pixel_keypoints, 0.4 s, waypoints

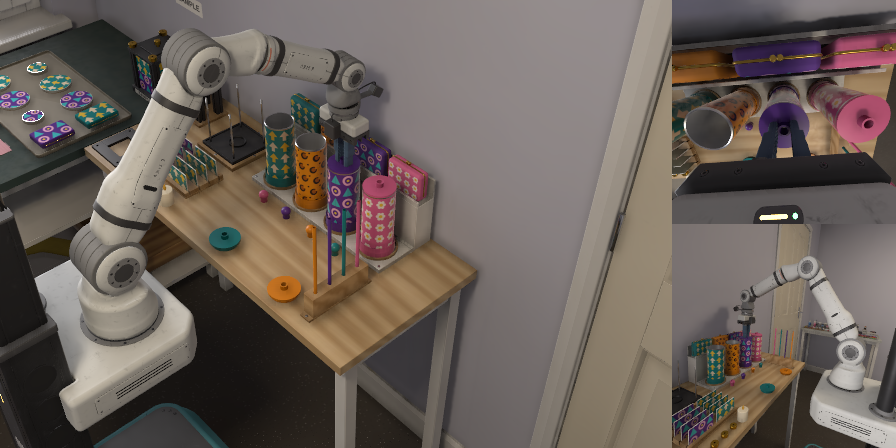R 18 -147 1925, 1 75 66, 68 49 -56, 17. Base. Camera 1359, 0 -75 -66

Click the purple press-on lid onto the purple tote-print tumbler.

R507335501500394503515409499
